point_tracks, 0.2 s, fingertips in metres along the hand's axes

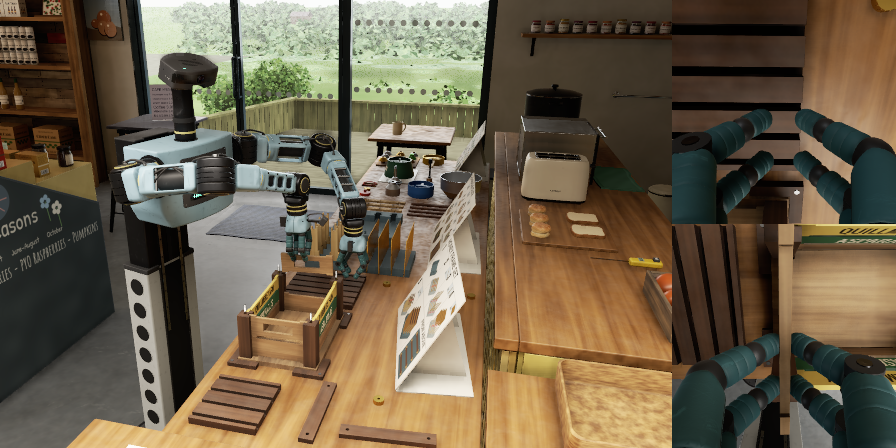R -106 94 1728, 5 94 33, -24 33 -91, 1, tips 18 -8 131, 19 9 131, -19 9 131, -19 -8 131. L 54 157 1891, -1 94 35, 97 9 -23, 16, tips 19 16 131, 19 -16 131, -19 -16 131, -19 16 131. Base. Camera 1676, 0 -94 -35
0: (296.5, 216.5, 1.688)
1: (300.4, 253.4, 1.737)
2: (298.3, 256.1, 1.718)
3 thumb: (0.018, -0.008, 0.131)
4 index: (0.019, 0.009, 0.131)
5 middle: (-0.019, 0.009, 0.131)
6 ring: (-0.019, -0.008, 0.131)
10: (352.1, 237.0, 1.849)
11: (356.8, 271.9, 1.887)
12: (346.2, 270.6, 1.895)
13 thumb: (0.019, 0.016, 0.131)
14 index: (0.019, -0.016, 0.131)
15 middle: (-0.019, -0.016, 0.131)
16 ring: (-0.019, 0.016, 0.131)
base: (0.000, 0.000, 0.000)

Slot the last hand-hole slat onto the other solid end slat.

0: (295.8, 216.8, 1.692)
1: (300.2, 254.1, 1.738)
2: (298.2, 256.5, 1.720)
3 thumb: (0.018, 0.014, 0.119)
4 index: (0.019, -0.025, 0.107)
5 middle: (-0.019, -0.025, 0.108)
6 ring: (-0.019, 0.024, 0.108)
10: (352.1, 237.1, 1.849)
11: (356.8, 271.9, 1.887)
12: (346.2, 270.7, 1.895)
